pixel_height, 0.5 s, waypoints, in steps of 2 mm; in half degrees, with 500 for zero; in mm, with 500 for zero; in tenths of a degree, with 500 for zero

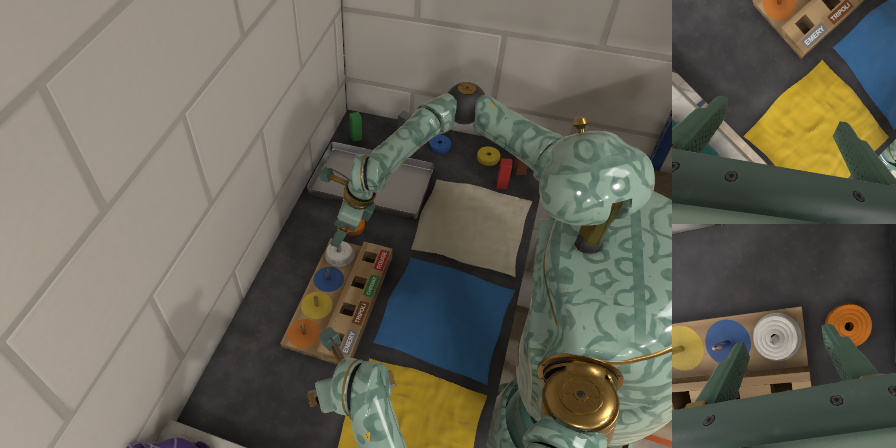R -45 1093 903, -33 94 8, 27 1 96, 76. L -31 979 452, -11 90 42, 97 0 25, 110. Base. Camera 1987, -4 77 64, 100 5 0

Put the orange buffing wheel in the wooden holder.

R350206441500505499500 L347387504 B500500500
